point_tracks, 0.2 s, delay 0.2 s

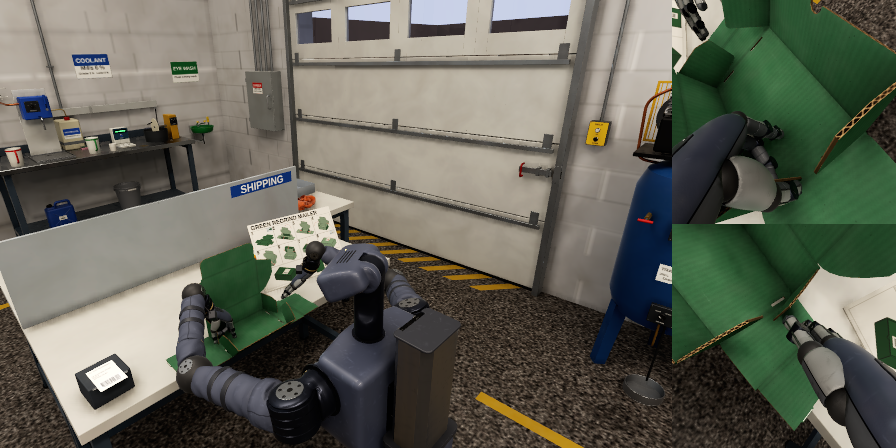R -118 297 1569, 27 93 24, -85 12 51, 29, tips 55 104 75, 27 144 97, 4 153 102, -17 145 97, -40 123 85. L -413 405 1430, -20 93 31, -72 8 -69, 25, tips 16 -35 126, 21 -105 124, 5 -46 104, -13 -107 121, -29 -105 102. Base. Camera 1739, -2 -92 -38
0: (295.4, 271.6, 1.540)
1: (309.8, 299.4, 1.557)
2: (299.4, 299.7, 1.582)
3: (0.055, 0.104, 0.075)
4: (0.027, 0.144, 0.097)
5: (0.004, 0.153, 0.102)
6: (-0.017, 0.145, 0.097)
7: (-0.040, 0.123, 0.085)
10: (222.0, 308.4, 1.393)
11: (212.3, 339.5, 1.415)
12: (224.1, 336.0, 1.446)
13: (0.016, -0.035, 0.126)
14: (0.021, -0.105, 0.124)
15: (0.005, -0.046, 0.104)
16: (-0.013, -0.107, 0.121)
17: (-0.029, -0.105, 0.102)
base: (0.000, 0.000, 0.000)

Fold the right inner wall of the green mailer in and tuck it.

0: (316.1, 268.2, 1.562)
1: (326.8, 295.2, 1.597)
2: (315.0, 295.1, 1.610)
4: (0.026, 0.144, 0.097)
7: (-0.040, 0.123, 0.086)
10: (222.3, 311.3, 1.400)
11: (213.7, 341.9, 1.424)
12: (221.5, 339.8, 1.445)
13: (0.017, -0.057, 0.118)
14: (0.021, -0.106, 0.125)
15: (0.006, -0.039, 0.101)
16: (-0.013, -0.107, 0.122)
17: (-0.029, -0.106, 0.101)
